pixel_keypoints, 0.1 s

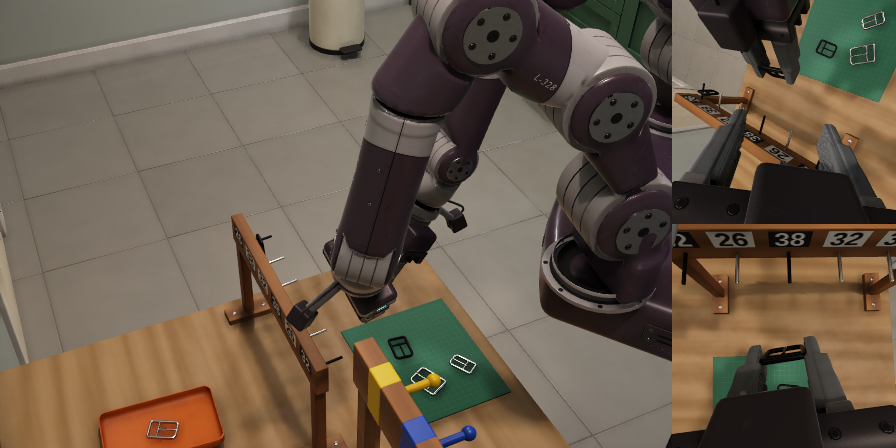R 40 80 1213, -49 77 41, -52 -63 57, 37. L 25 81 1091, -3 23 97, 48 86 -19, 68. Base. Camera 1043, 0 -76 -65

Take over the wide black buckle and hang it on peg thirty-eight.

R561490498528603503512572499 L529567492537644490497560490 B500500500
